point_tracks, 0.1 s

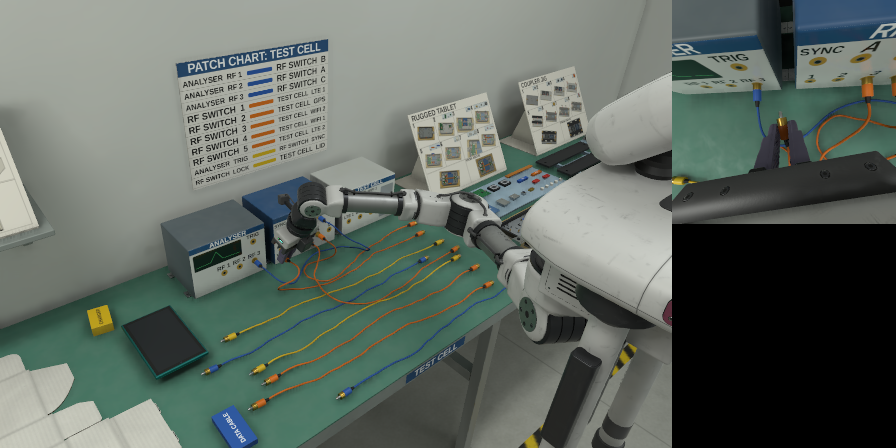R -132 84 1357, -35 62 70, 64 -39 66, 13. Base. Camera 1666, 2 -85 -52
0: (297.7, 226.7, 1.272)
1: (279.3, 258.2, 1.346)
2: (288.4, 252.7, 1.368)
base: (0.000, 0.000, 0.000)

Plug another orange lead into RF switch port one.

0: (300.2, 227.7, 1.295)
1: (285.5, 256.1, 1.378)
2: (291.5, 253.3, 1.389)
